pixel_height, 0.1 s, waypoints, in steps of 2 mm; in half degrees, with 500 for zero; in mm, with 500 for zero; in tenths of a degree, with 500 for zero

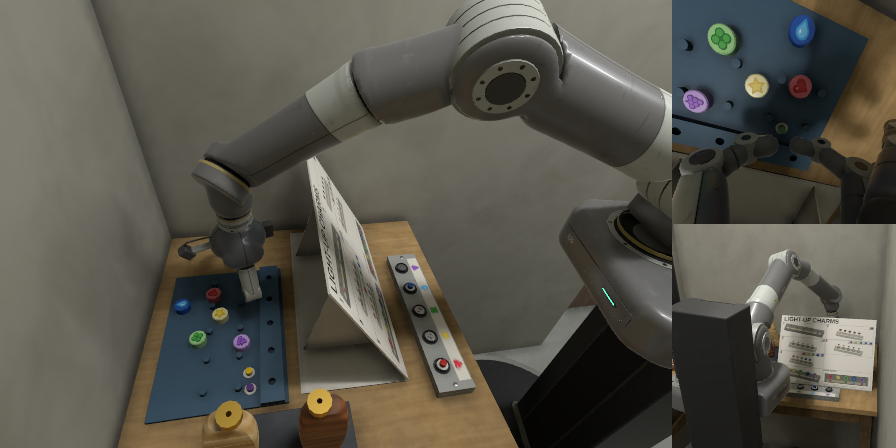R -165 585 502, -3 100 7, -43 -8 90, 13, tips 0 -19 158, 30 124 157, 0 17 160, -30 125 157. Base. Camera 1451, 3 64 77, 100 -4 0

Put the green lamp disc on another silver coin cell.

R246287424t500499500i500500500m500499500r500500500 B500500500
